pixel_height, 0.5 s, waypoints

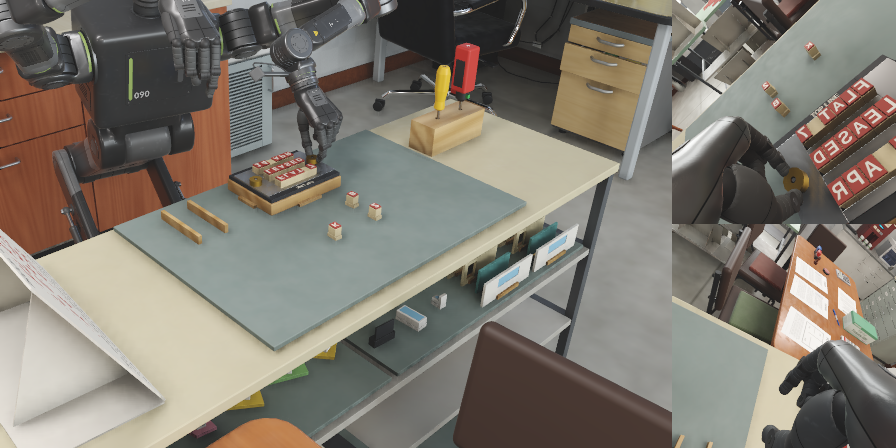R -194 471 1192, 0 100 0, 54 0 -84, 21, tips 15 22 124, 15 72 126, 6 43 74, -10 40 66, -22 39 60. L -13 730 1473, 0 100 0, -64 0 77, 6, tips 17 -33 123, 15 -63 125, 7 -45 63, -11 -43 56, -22 -42 51. Base. Camera 793, 2 52 85, 100 -4 0

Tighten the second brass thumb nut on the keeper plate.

R202082323500500500501t500500500i500500500m500500499l500500500 L313153064500500500494t502469485i507533484m500500500r500500500l500500500
